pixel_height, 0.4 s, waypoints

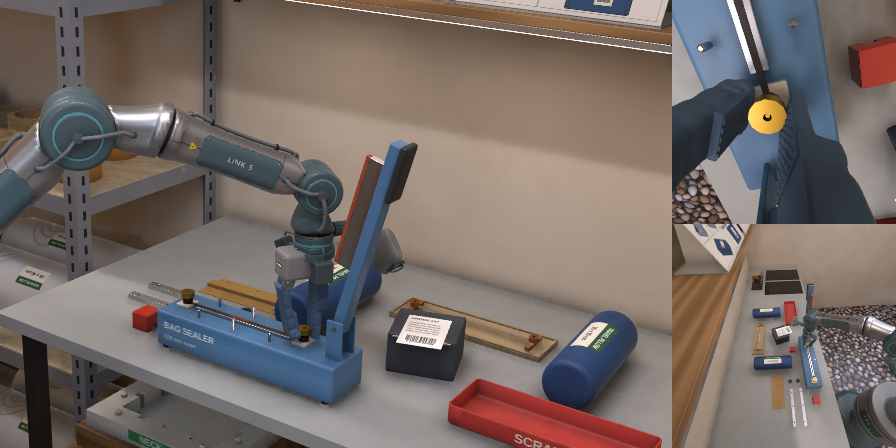R -10 760 1567, 0 100 0, 89 0 45, 22. Base. Camera 854, 1 34 94, 100 -4 0

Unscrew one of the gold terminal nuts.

R306326095500413500478 B500500500
